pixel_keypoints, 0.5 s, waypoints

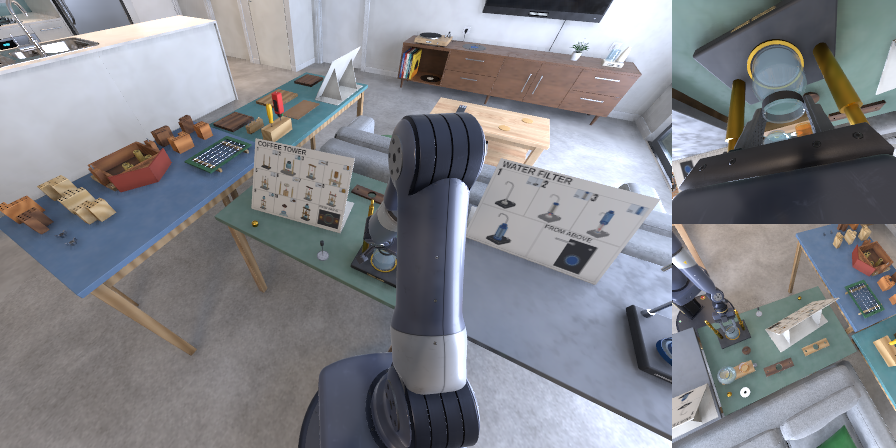R 172 77 843, 28 27 92, -83 -42 38, 56. Base. Camera 792, 0 -66 -75

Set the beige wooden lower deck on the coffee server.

R546522501562542497538524504
